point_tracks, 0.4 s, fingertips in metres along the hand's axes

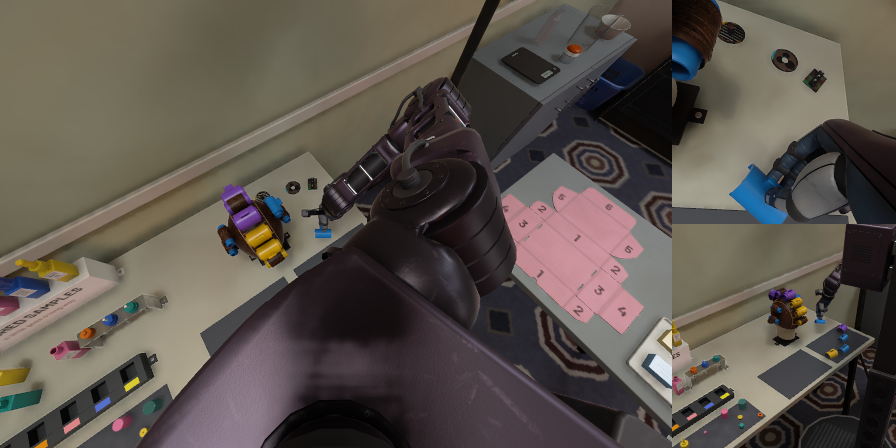R -38 10 756, -10 75 66, -15 -66 73, 0, tips 13 31 104, 20 45 105, 5 44 105, -8 35 49, -18 34 45. Base. Head -51 66. Camera 1550, 0 -41 -91
0: (325.7, 194.5, 0.677)
1: (323.4, 228.4, 0.749)
2: (322.6, 224.0, 0.764)
3 thumb: (0.013, 0.031, 0.104)
4 index: (0.020, 0.045, 0.105)
5 middle: (0.005, 0.044, 0.105)
6 ring: (-0.008, 0.035, 0.049)
7 little: (-0.018, 0.034, 0.045)
base: (0.000, 0.000, 0.000)
head: (-0.891, 1.152)

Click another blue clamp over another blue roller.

0: (325.4, 182.4, 0.690)
1: (316.8, 220.1, 0.737)
2: (317.2, 217.1, 0.754)
3 thumb: (0.015, 0.051, 0.096)
4 index: (0.018, 0.036, 0.101)
5 middle: (0.004, 0.035, 0.100)
6 ring: (-0.009, 0.036, 0.047)
7 little: (-0.018, 0.035, 0.044)
head: (-0.888, 1.150)
